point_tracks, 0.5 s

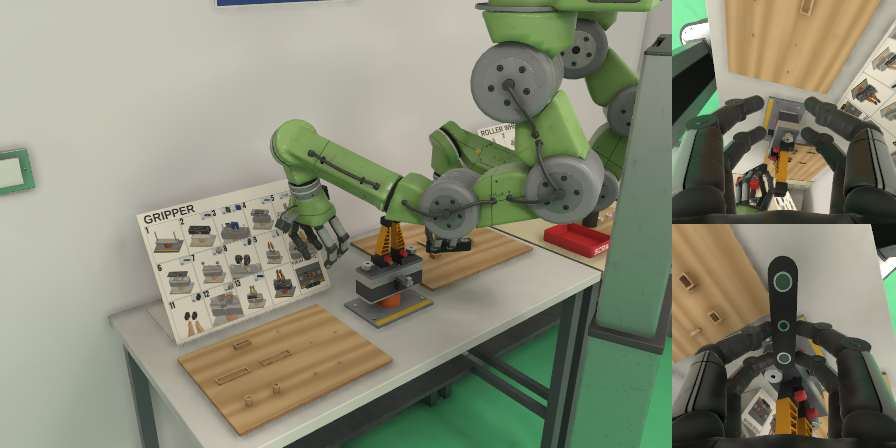R 248 42 1425, 0 88 48, 14 47 -87, 17, tips 19 -16 145, 18 17 145, -18 17 145, -18 -16 145. L -27 59 1210, 19 81 56, -76 -25 61, 39, tips 18 27 147, 18 -28 147, -18 -27 146, -18 27 147. Base. Camera 762, -2 -92 -40
0: (443.3, 195.6, 1.368)
1: (436.5, 236.9, 1.441)
2: (441.0, 244.7, 1.409)
3: (0.019, -0.016, 0.145)
4: (0.018, 0.017, 0.145)
5: (-0.018, 0.017, 0.145)
6: (-0.018, -0.016, 0.145)
10: (308.9, 203.3, 1.142)
11: (310.8, 248.0, 1.228)
12: (332.5, 256.1, 1.192)
13: (0.018, 0.027, 0.147)
14: (0.018, -0.028, 0.147)
15: (-0.018, -0.027, 0.146)
16: (-0.018, 0.027, 0.147)
base: (0.000, 0.000, 0.000)

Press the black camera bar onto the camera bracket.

0: (420.8, 209.8, 1.280)
1: (411.8, 255.3, 1.344)
2: (417.8, 259.9, 1.328)
3: (0.019, 0.014, 0.127)
4: (0.018, -0.026, 0.117)
5: (-0.018, -0.027, 0.116)
6: (-0.018, 0.027, 0.116)
10: (308.7, 203.2, 1.143)
11: (310.5, 247.9, 1.228)
12: (332.4, 256.0, 1.192)
14: (0.018, -0.028, 0.146)
